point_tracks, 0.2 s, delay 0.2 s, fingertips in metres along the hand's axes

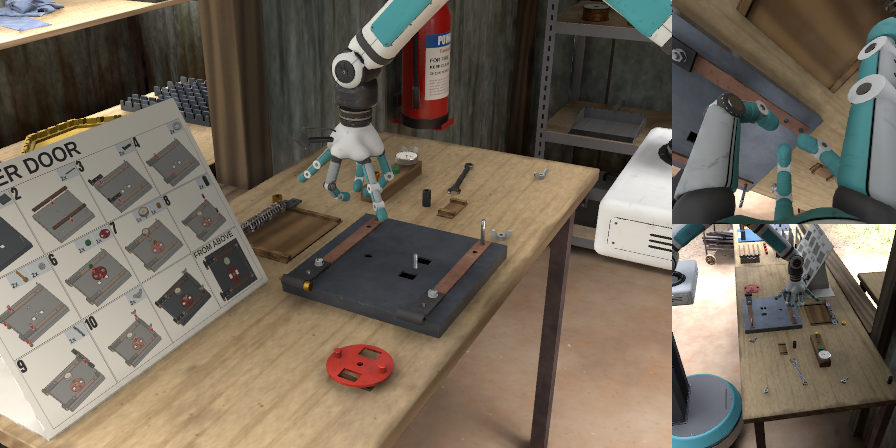R 36 -52 1471, 0 89 46, 75 -31 59, 30, tips 0 -23 133, 112 -36 130, 14 19 132, -13 18 132, -110 -35 132. Base. Camera 704, -3 -90 -44
0: (354.5, 136.1, 1.417)
1: (344.2, 199.3, 1.457)
2: (363.5, 191.8, 1.486)
3 thumb: (0.000, -0.023, 0.133)
4 index: (0.112, -0.036, 0.130)
5 middle: (0.014, 0.019, 0.132)
6 ring: (-0.013, 0.018, 0.132)
7 little: (-0.110, -0.035, 0.132)
base: (0.000, 0.000, 0.000)

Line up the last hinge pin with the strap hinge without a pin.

0: (366.2, 115.5, 1.520)
1: (356.4, 174.9, 1.561)
2: (376.0, 169.0, 1.586)
4 index: (0.114, -0.037, 0.128)
6 ring: (-0.013, 0.018, 0.133)
7 little: (-0.113, -0.036, 0.128)
